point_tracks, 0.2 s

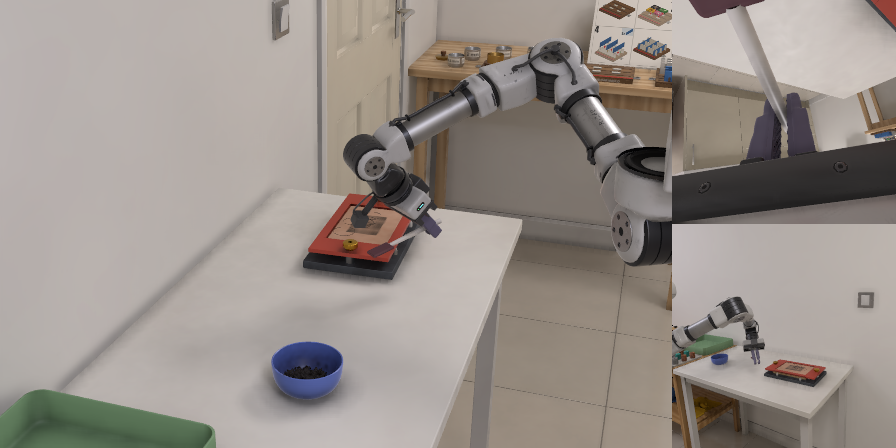R 177 8 1732, 56 54 63, -53 -35 77, 8. Base. Camera 825, 0 -91 -41
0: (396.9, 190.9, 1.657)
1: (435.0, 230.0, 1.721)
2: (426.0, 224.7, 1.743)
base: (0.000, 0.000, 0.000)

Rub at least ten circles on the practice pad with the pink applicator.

0: (395.3, 186.2, 1.684)
1: (432.7, 225.5, 1.747)
2: (426.8, 221.7, 1.763)
